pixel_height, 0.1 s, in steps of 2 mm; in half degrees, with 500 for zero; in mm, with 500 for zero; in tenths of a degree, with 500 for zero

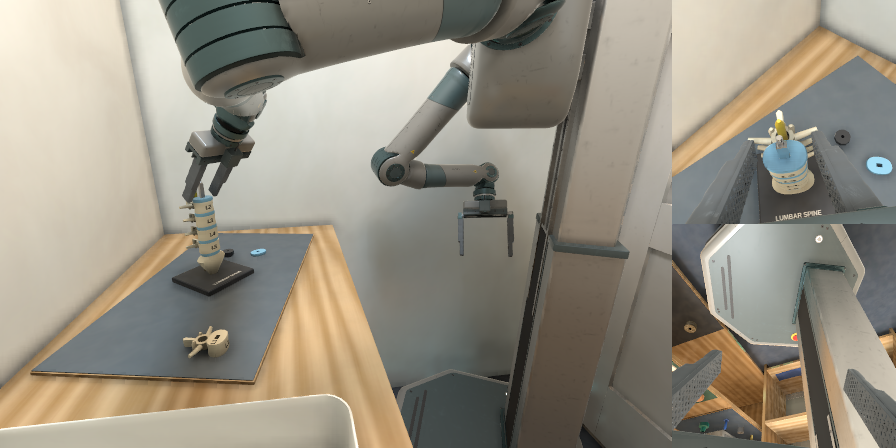R 463 425 981, -10 85 -52, 92 -12 -37, 128. L -312 166 756, -54 76 35, 55 0 84, 60. Base. Camera 1192, -1 31 95, 100 2 0

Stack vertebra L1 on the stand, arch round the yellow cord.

L203192513500500500500 B500500500
